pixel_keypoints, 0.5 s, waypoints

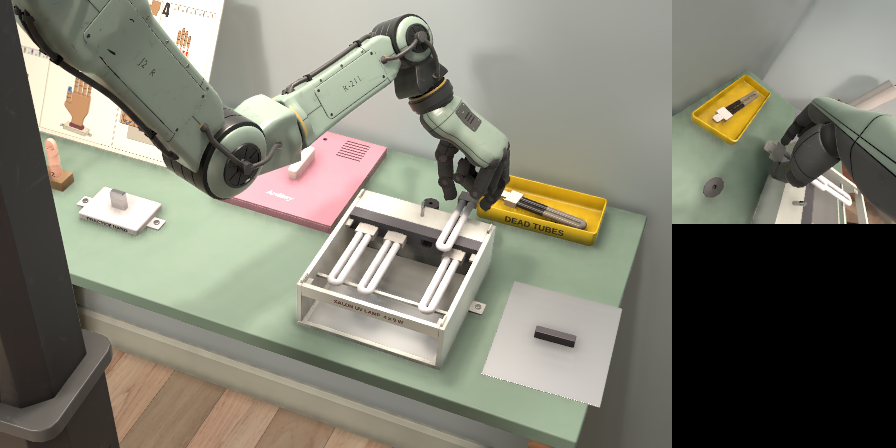R 199 -44 1497, -5 79 61, 91 28 -29, 21, tips 20 29 149, 20 84 150, 9 54 78, -13 51 69. Base. Camera 1017, 1 -77 -64

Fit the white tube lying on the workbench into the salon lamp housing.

R630370488612466491640476489t500498500i499502500m499499510r500497510 B500500500
